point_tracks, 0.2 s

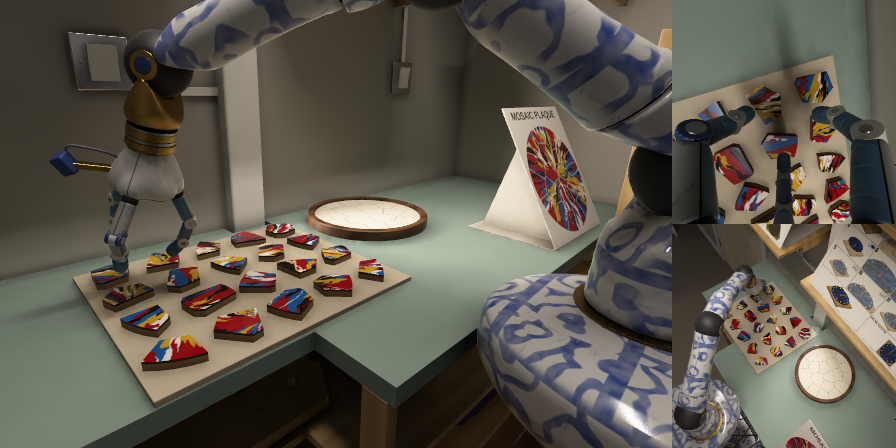R -280 32 557, -30 87 40, 6 -40 91, 73, tips 0 -45 146, 38 22 146, -38 22 146. Base. Camera 294, 1 -95 -32
0: (147.0, 167.6, 0.509)
1: (120.2, 261.6, 0.515)
2: (153.9, 231.7, 0.599)
3: (0.000, -0.045, 0.146)
4: (0.038, 0.022, 0.146)
5: (-0.038, 0.022, 0.146)
base: (0.000, 0.000, 0.000)

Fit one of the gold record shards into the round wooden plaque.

0: (128.9, 182.9, 0.502)
1: (104.3, 278.7, 0.511)
2: (141.3, 242.1, 0.599)
3: (0.000, -0.047, 0.146)
4: (0.041, 0.024, 0.147)
5: (-0.041, 0.023, 0.147)
